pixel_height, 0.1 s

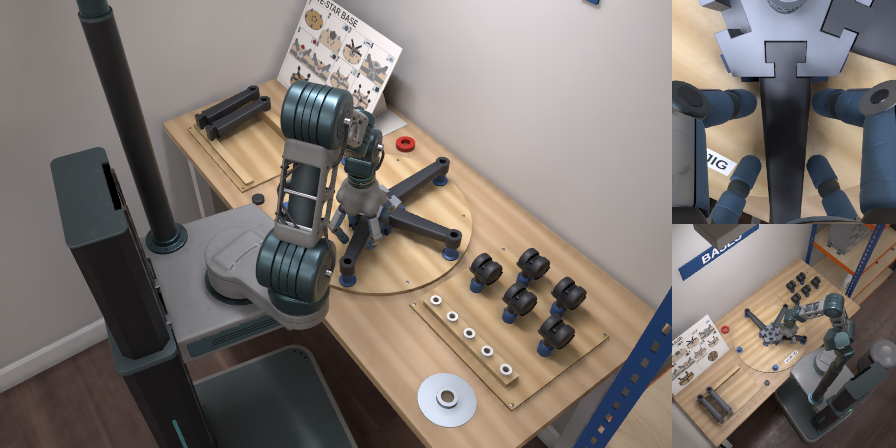R 44 1072 985, 2 100 0, 44 -1 -90, 69, tips 0 -44 157, 45 0 157, 0 44 157, -44 0 157. Base. Camera 1130, -1 73 68, 100 1 0

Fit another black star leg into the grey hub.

R360222079500488502499t500500500i500500500m500499500r500500500 B500500500
